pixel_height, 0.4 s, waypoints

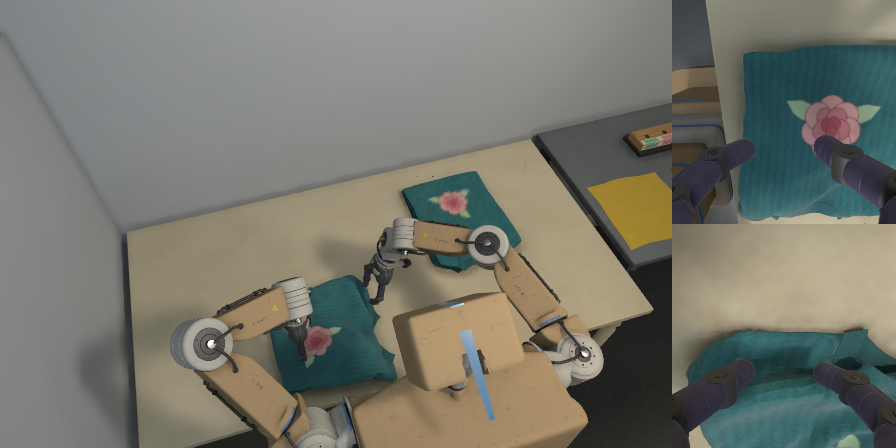R 63 1359 784, -27 96 -8, 28 0 -96, 40, tips 0 -29 146, 0 28 147. L -122 1228 562, 0 100 0, -28 0 96, 40, tips 0 29 146, 0 -28 146. Base. Camera 1409, -2 80 60, 100 3 0

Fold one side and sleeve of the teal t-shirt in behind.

R366295019498508500501t500500500 L298343181500500500501t500500500i500499500 B500500500
